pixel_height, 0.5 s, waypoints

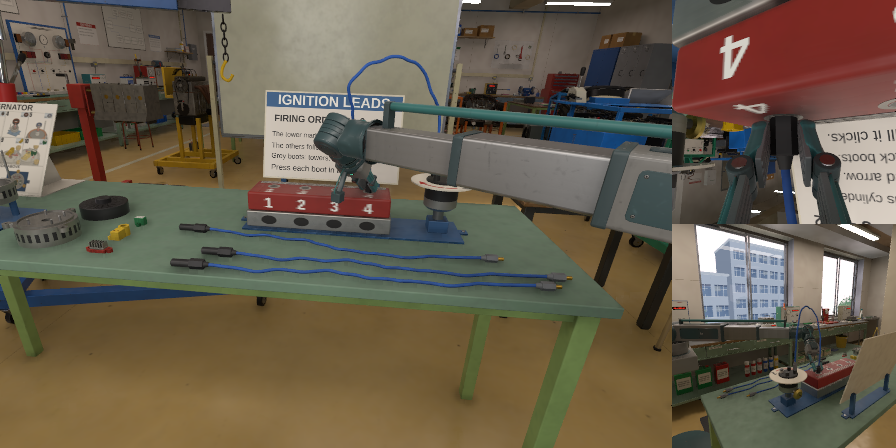R 91 267 923, 39 64 66, -86 0 51, 22. Base. Camera 389, 1 38 92, 100 -3 0

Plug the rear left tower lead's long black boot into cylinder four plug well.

R367183125500499500515
